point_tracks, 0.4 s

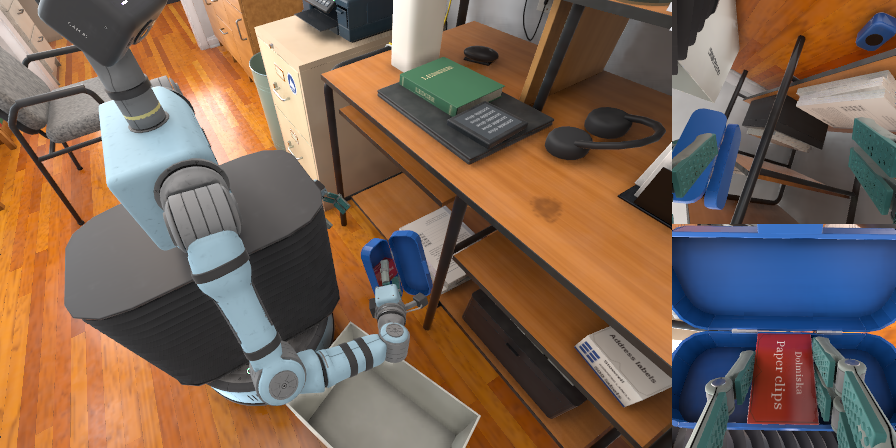R 138 134 885, 9 -47 88, 34 85 41, 49. L 8 -22 1116, 73 68 0, 44 -48 76, 110. Camera 1247, -10 -64 -76
0: (389.3, 304.4, 0.779)
1: (383.4, 263.2, 0.870)
2: (390.5, 283.6, 0.899)
10: (311.1, 192.1, 1.116)
11: (345.5, 207.9, 1.166)
12: (328.5, 225.9, 1.067)

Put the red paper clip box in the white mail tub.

0: (377.1, 291.9, 0.868)
1: (372.7, 252.7, 0.947)
2: (373.7, 267.8, 0.982)
10: (310.2, 201.8, 1.108)
11: (348.5, 215.0, 1.126)
12: (325.6, 234.4, 1.040)
